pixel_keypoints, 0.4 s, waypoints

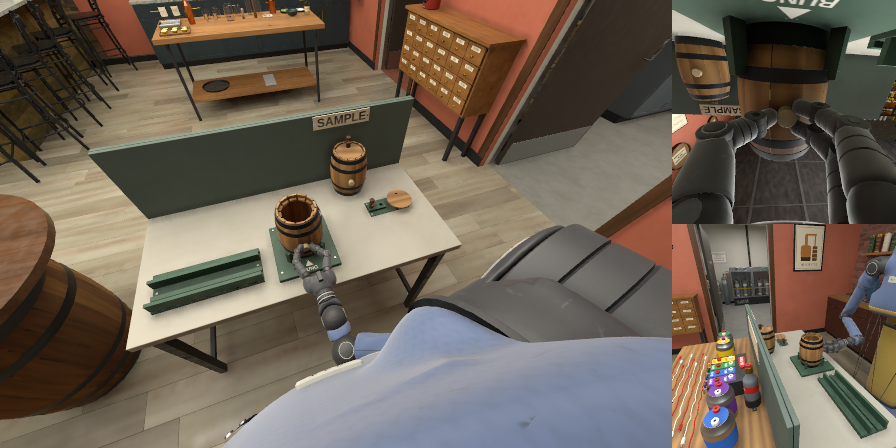R -103 92 897, -37 -73 57, -93 29 -23, 17, tips 0 -20 175, 15 20 177, -15 19 177. Base. Camera 890, 0 -62 -78

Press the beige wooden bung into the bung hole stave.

R482579500477533502465540499t500496501i500504500m500505500 B500500500
